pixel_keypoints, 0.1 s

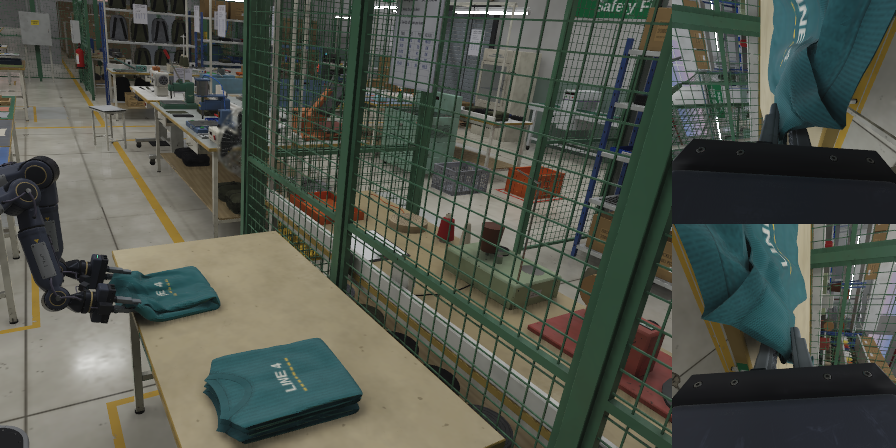R -623 255 1595, 81 17 56, 33 -92 -19, 16. L -728 176 1781, 82 15 56, -31 93 21, 10. Base. Camera 904, 8 -93 -35

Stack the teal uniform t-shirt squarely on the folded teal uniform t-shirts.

R260615500300626500302614501 L255569501291578500292570501 B500500500
